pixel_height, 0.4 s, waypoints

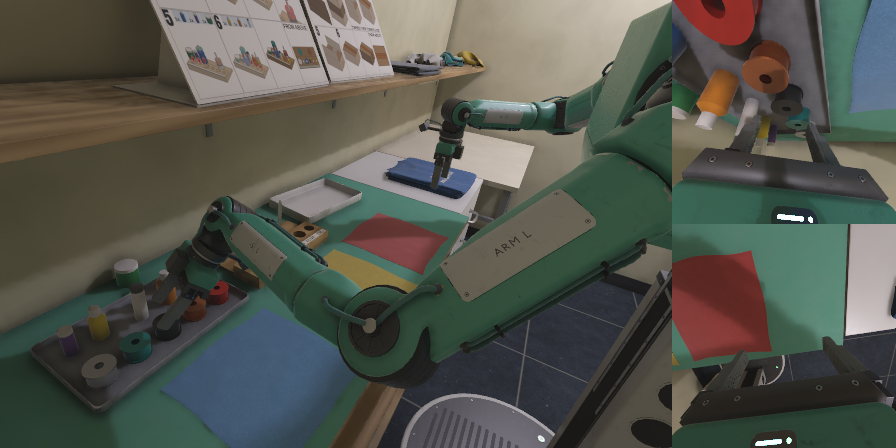R 369 384 1067, 0 100 0, 50 0 87, 110. L -269 483 505, -55 77 -32, 50 -1 -87, 66. Base. Camera 546, 5 48 88, 99 -10 0

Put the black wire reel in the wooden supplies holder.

R439178163 L164324023499500500500 B500500500
